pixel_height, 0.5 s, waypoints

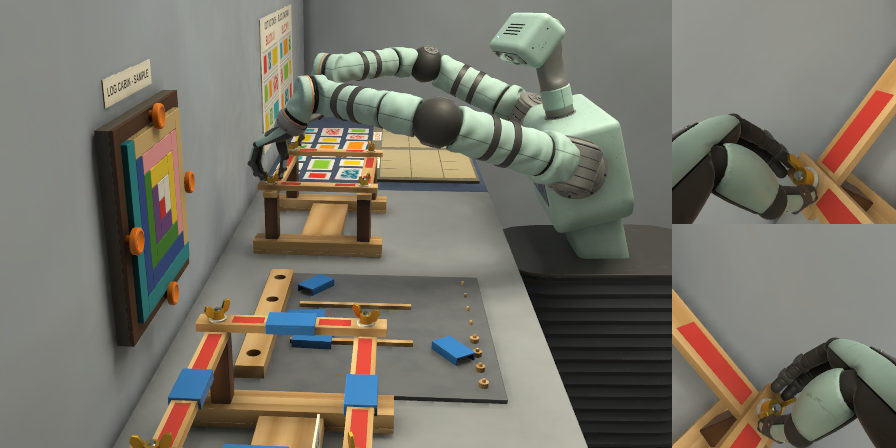R -113 447 1883, 0 100 1, -100 0 -2, 23, tips 11 21 104, 18 56 105, 3 57 105. L -140 447 1585, 0 100 0, 97 0 -25, 23, tips 19 -21 105, 16 -58 105, 3 -56 105. Base. Camera 625, 0 33 94, 100 0 0

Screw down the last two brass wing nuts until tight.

R290140179499532501487t504503501i500500500m500498500 L270173178500536500485t486497499i501503500m500500500 B500500499
